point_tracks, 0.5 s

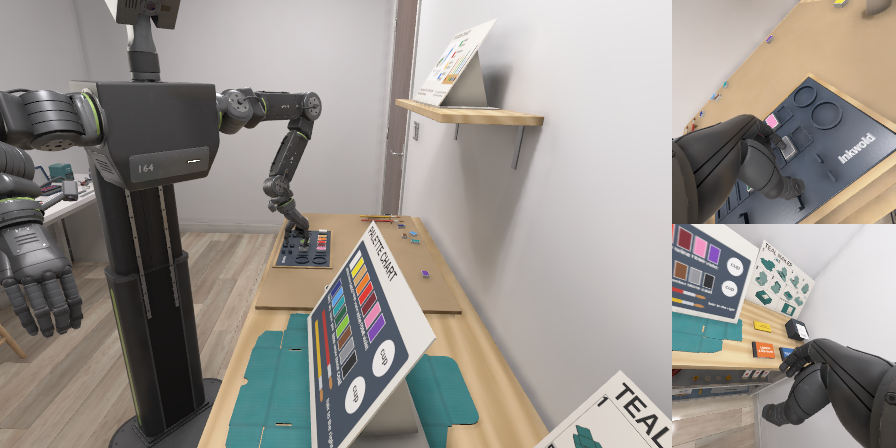R -350 113 477, -3 93 36, 78 25 -58, 47, tips 13 9 104, 18 69 105, 3 69 105, -11 69 102, -23 71 92. L -137 63 1271, -21 91 35, -98 -20 -6, 29, tips 12 -12 105, 12 -69 106, 5 -36 62, -8 -34 55, -18 -33 50. Base. Camera 563, 3 -93 -36
0: (36.4, 223.9, 0.434)
1: (51.6, 302.1, 0.496)
2: (70.1, 322.2, 0.458)
3: (0.013, 0.009, 0.104)
4: (0.018, 0.069, 0.105)
5: (0.003, 0.069, 0.105)
6: (-0.011, 0.069, 0.102)
7: (-0.023, 0.071, 0.092)
10: (301.0, 208.8, 1.229)
11: (287.5, 240.1, 1.269)
12: (301.6, 243.0, 1.272)
13: (0.012, -0.012, 0.105)
14: (0.012, -0.069, 0.106)
15: (0.005, -0.036, 0.062)
16: (-0.008, -0.034, 0.055)
17: (-0.018, -0.033, 0.050)
base: (0.000, 0.000, 0.000)

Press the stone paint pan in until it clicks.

0: (37.1, 223.7, 0.434)
1: (52.3, 301.9, 0.497)
2: (70.8, 321.9, 0.458)
3: (0.012, 0.010, 0.104)
6: (-0.010, 0.069, 0.102)
7: (-0.023, 0.070, 0.091)
10: (300.0, 204.2, 1.223)
11: (287.6, 236.0, 1.264)
12: (300.6, 238.5, 1.267)
13: (0.012, -0.011, 0.105)
14: (0.014, -0.062, 0.105)
